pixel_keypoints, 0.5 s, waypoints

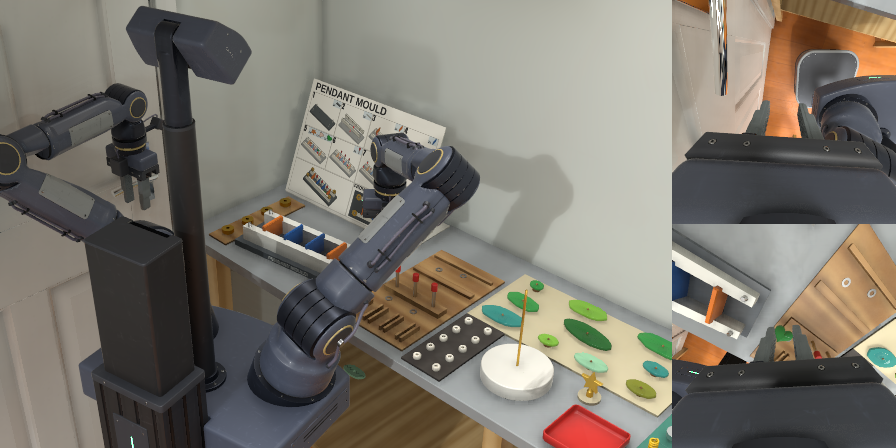R 113 40 2120, -1 86 50, 100 2 -3, 24. L -421 -51 2055, 0 85 52, 79 32 -53, 40. Camera 1236, 0 -85 -52

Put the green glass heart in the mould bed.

R492446530482517528499516529 L295387500312470499291455501
